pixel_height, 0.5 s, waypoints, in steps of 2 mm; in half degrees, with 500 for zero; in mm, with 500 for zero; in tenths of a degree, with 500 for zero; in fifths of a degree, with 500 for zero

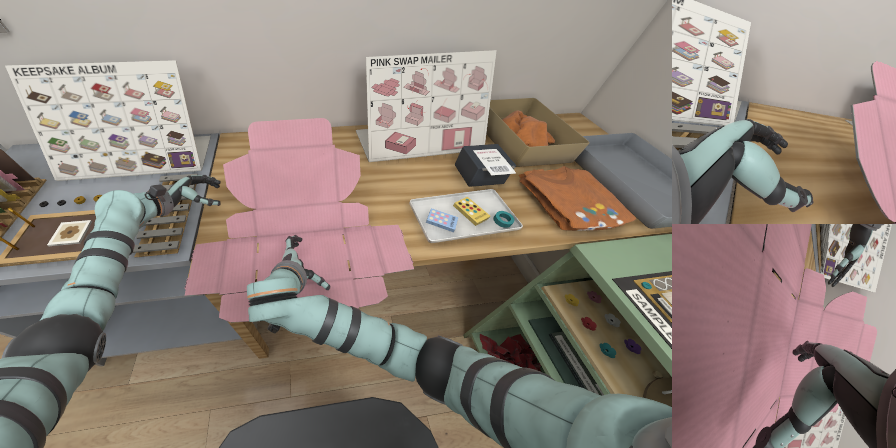R -38 537 315, 63 68 38, -54 3 84, 81, tips 13 -29 90, 18 108 91, 3 109 92. L -304 503 505, 84 50 24, 27 0 -96, 60, tips 12 -3 105, 18 -76 105, 4 -76 105. Base. Head -8 43. Camera 1349, 2 78 63, 100 -2 0

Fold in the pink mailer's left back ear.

R311258407485484515500t500512509i500482513m500481513 L206193431502533522515t500508500i500493500m500493500 B500500500
